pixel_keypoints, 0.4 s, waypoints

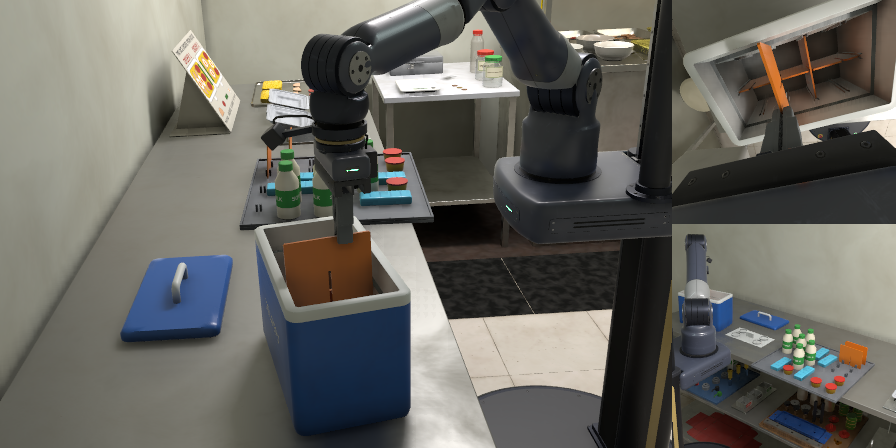R 10 12 981, 4 92 39, -25 -37 89, 2. Base. Camera 629, -4 -92 -39

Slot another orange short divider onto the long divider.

R506436519511563521508556516 B500500500
